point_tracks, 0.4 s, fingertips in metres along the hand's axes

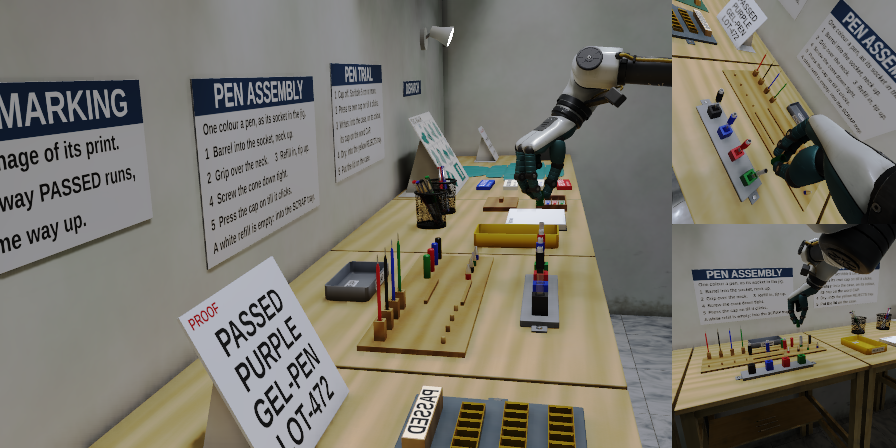R 371 -59 1275, 1 98 19, -97 5 -23, 5, tips 15 35 124, 24 54 125, 6 54 126, -11 43 56, -22 42 51. Base. Camera 394, -5 -98 -20
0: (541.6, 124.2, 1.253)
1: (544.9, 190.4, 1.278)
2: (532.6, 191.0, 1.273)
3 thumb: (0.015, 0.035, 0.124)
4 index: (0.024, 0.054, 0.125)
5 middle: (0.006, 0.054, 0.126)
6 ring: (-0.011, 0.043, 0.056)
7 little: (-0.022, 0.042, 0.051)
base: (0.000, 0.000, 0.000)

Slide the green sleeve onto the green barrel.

0: (543.2, 126.2, 1.259)
1: (545.4, 192.0, 1.284)
2: (535.5, 192.5, 1.280)
3 thumb: (0.015, 0.042, 0.122)
4 index: (0.023, 0.051, 0.124)
5 middle: (0.006, 0.049, 0.124)
7 little: (-0.022, 0.041, 0.051)
